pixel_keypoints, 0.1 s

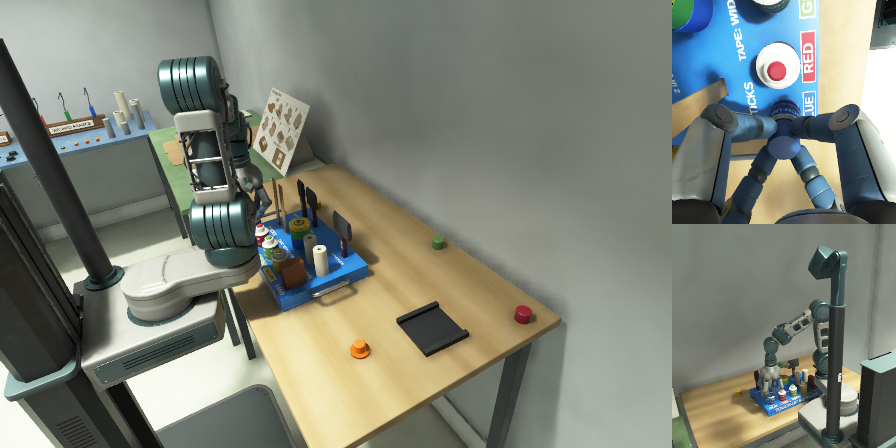R -244 -33 1150, 7 80 59, -93 -17 34, 25, tips 0 -23 154, 22 0 155, 0 21 155, -22 0 155. Base. Camera 676, -8 -84 -53

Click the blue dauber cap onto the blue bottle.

R407429502420484503411482499t500503498i495500498m500495498r505500498 B500500500
